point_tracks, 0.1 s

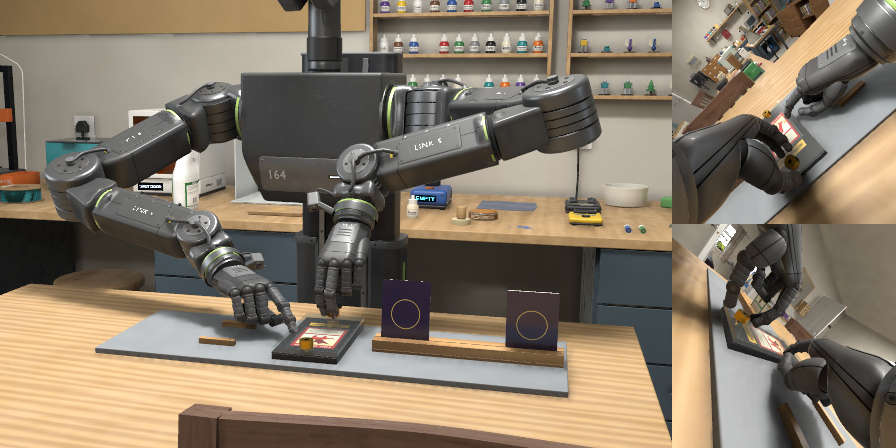R -94 158 1139, 26 94 -21, 51 -32 -80, 0, tips 28 65 79, 24 93 101, 4 34 54, -8 32 50, -19 31 46. L -3 114 1169, -1 98 19, 31 -17 93, 25, tips 13 -20 105, 20 -59 105, 5 -59 105, -9 -34 55, -18 -33 50. Base. Camera 354, 0 -99 -17
0: (245.9, 254.7, 1.164)
1: (263.5, 339.1, 1.147)
2: (269.9, 336.0, 1.131)
3: (0.028, 0.065, 0.079)
4: (0.024, 0.093, 0.101)
5: (0.004, 0.034, 0.054)
6: (-0.008, 0.032, 0.050)
7: (-0.019, 0.031, 0.046)
10: (334.1, 220.0, 1.146)
11: (338.0, 299.3, 1.190)
12: (327.9, 307.8, 1.148)
13: (0.013, -0.020, 0.105)
14: (0.020, -0.059, 0.105)
15: (0.005, -0.059, 0.105)
16: (-0.009, -0.034, 0.055)
17: (-0.018, -0.033, 0.050)
base: (0.000, 0.000, 0.000)

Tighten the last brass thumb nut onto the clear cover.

0: (245.7, 257.8, 1.163)
1: (262.3, 342.6, 1.147)
2: (268.8, 339.9, 1.131)
3: (0.027, 0.066, 0.079)
4: (0.022, 0.075, 0.105)
6: (-0.008, 0.031, 0.050)
10: (332.6, 221.9, 1.146)
11: (333.7, 302.4, 1.184)
12: (330.6, 309.2, 1.149)
13: (0.013, -0.025, 0.105)
14: (0.020, -0.054, 0.105)
15: (0.005, -0.054, 0.105)
